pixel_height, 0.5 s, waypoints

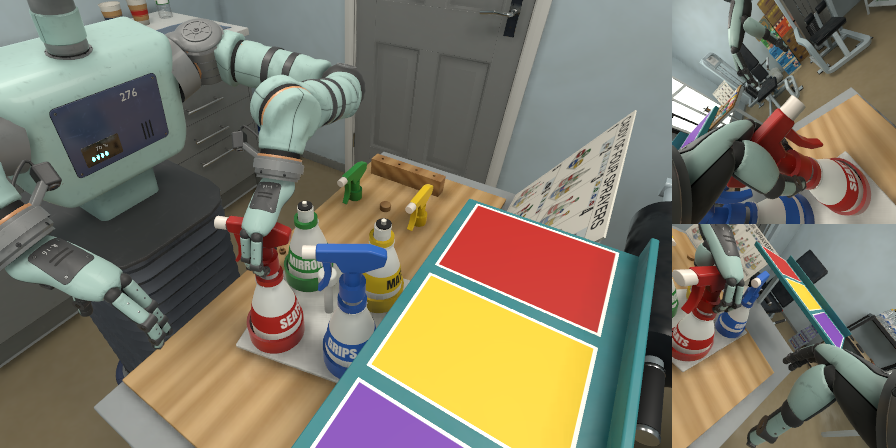R -233 354 254, 0 100 0, 94 0 -33, 81, tips 13 -10 103, 20 89 104, 5 89 105. L -106 407 399, 0 100 0, 26 0 96, 30, tips 13 -17 105, 20 -60 106, 5 -59 105. Base. Camera 607, -1 66 76, 100 2 0

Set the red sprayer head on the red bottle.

R121321254500500500500t500500500i500500500m500500500 L265256200500500500515t500507500i500493500m500492500 B500500500
